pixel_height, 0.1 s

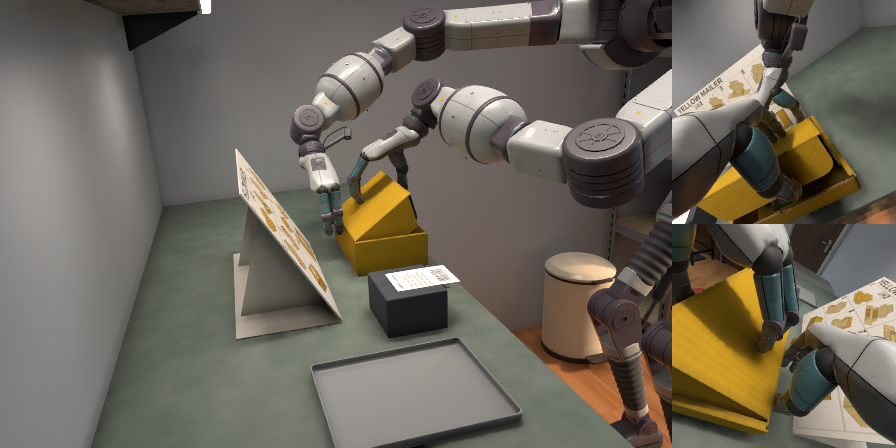R -37 416 1230, 9 100 2, 9 1 -100, 52, tips 21 22 154, 30 94 155, 6 94 154. L 77 358 1242, -10 100 -1, 97 10 20, 82, tips 21 -6 153, 30 -108 155, 6 -108 155. Base. Camera 489, -2 32 95, 100 8 0

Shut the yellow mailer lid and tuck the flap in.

R333221072500500500501t502499500i500500499 L377195127500500500484t499494500i500501500m500501500 B500500500
